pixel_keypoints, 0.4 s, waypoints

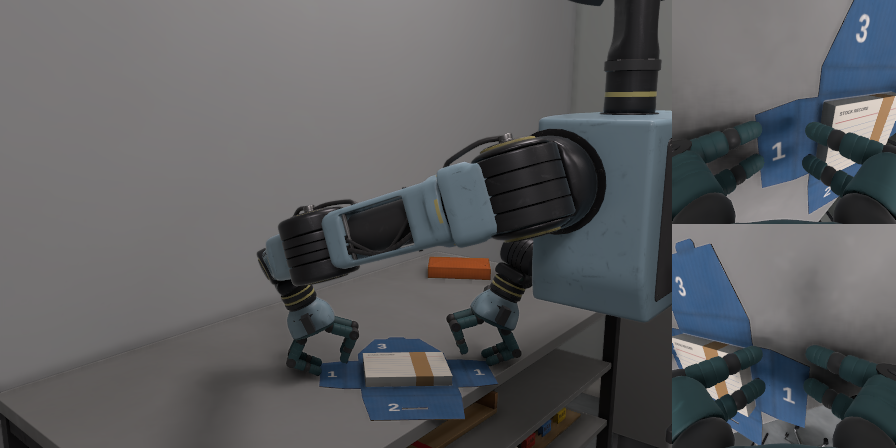R 252 250 1215, -41 90 17, 91 40 8, 37, tips 19 -26 111, 19 27 111, -19 27 111, -19 -26 111. L -3 259 1184, 42 89 18, 91 -42 -8, 37, tips 19 26 110, 19 -27 112, -19 -27 112, -19 26 111. Base. Camera 496, -1 -98 -20

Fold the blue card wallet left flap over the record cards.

R667611499617677497644702499t500500500i500503501m500501501r500500500 L463623500515689497486716499t500500500i500497501m500498501r500500500 B500500500
